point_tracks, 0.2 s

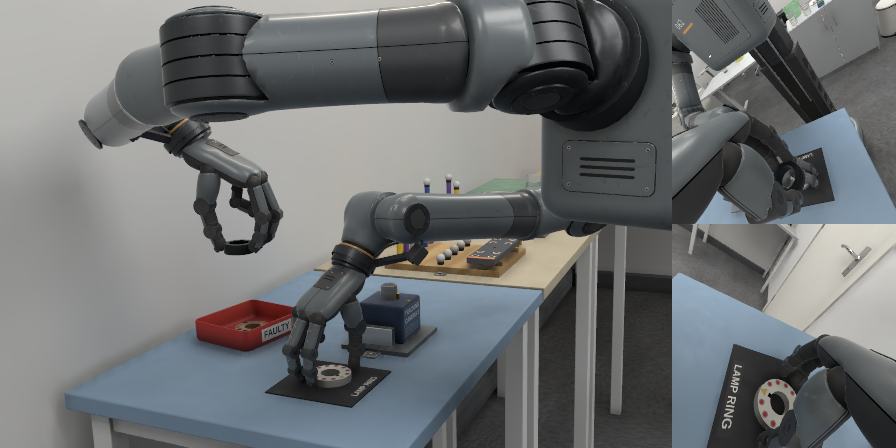R -7 196 1088, 3 98 18, -77 14 -63, 66, tips 17 6 124, 27 88 125, 6 88 125, -13 40 67. L -126 21 1019, 6 98 18, -99 3 16, 31, tips 17 -23 123, 26 -71 124, 6 -71 124, -14 -43 56. Base. Camera 420, -4 -98 -19
0: (326.9, 280.7, 1.067)
1: (353.4, 357.5, 1.115)
2: (305.2, 373.3, 1.061)
3: (0.017, 0.006, 0.124)
4: (0.027, 0.088, 0.125)
5: (0.006, 0.088, 0.125)
6: (-0.013, 0.040, 0.067)
10: (229.5, 145.9, 0.997)
11: (217.9, 239.4, 1.023)
12: (256.2, 238.4, 1.015)
13: (0.017, -0.023, 0.123)
14: (0.026, -0.071, 0.124)
15: (0.006, -0.071, 0.124)
16: (-0.014, -0.043, 0.056)
base: (0.000, 0.000, 0.000)

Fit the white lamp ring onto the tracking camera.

0: (326.9, 283.7, 1.067)
1: (353.5, 360.3, 1.116)
2: (305.1, 376.3, 1.062)
4: (0.028, 0.088, 0.125)
5: (0.006, 0.089, 0.125)
10: (229.5, 145.9, 0.997)
11: (223.5, 239.2, 1.022)
12: (250.5, 238.6, 1.016)
13: (0.019, -0.043, 0.118)
14: (0.025, -0.060, 0.122)
15: (0.006, -0.061, 0.121)
16: (-0.013, -0.043, 0.056)
